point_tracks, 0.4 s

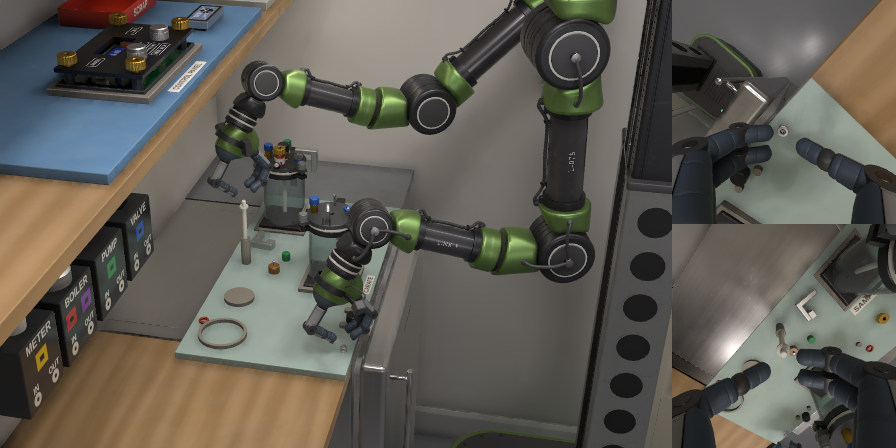R -188 -63 2028, 5 85 52, 81 -34 48, 24, tips 0 -21 129, 12 20 130, -12 20 131. L 12 208 1822, 7 85 52, -91 27 -31, 22, tips 0 20 130, 12 -19 131, -12 -19 131. Base. Camera 1117, 0 -87 -49
0: (235.6, 138.6, 1.965)
1: (232.5, 195.4, 2.017)
2: (251.2, 188.1, 2.039)
3: (0.000, -0.021, 0.129)
4: (0.012, 0.020, 0.130)
5: (-0.012, 0.020, 0.131)
10: (336.6, 283.2, 1.760)
11: (330.9, 340.9, 1.816)
12: (351.8, 333.9, 1.829)
13: (0.000, 0.020, 0.130)
14: (0.012, -0.019, 0.131)
15: (-0.012, -0.019, 0.131)
base: (0.000, 0.000, 0.000)

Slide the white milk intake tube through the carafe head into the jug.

0: (235.0, 139.8, 1.966)
1: (232.0, 196.4, 2.018)
2: (250.7, 189.1, 2.039)
10: (336.9, 284.5, 1.762)
11: (330.6, 342.4, 1.817)
12: (351.7, 335.5, 1.830)
14: (0.012, -0.018, 0.131)
